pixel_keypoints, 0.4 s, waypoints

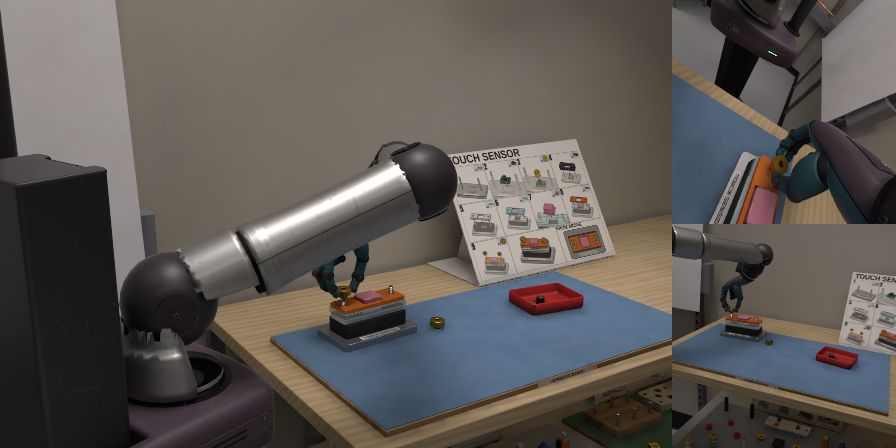R 14 110 1343, 1 96 26, -90 13 -41, 20, tips 15 30 124, 24 66 125, 7 65 124, -10 42 56, -22 42 51. Base. Camera 571, -1 -96 -26

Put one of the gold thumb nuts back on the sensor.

R506503502514600500500603505t501516495i499492498m500492497r500500500l501500501 B500500500
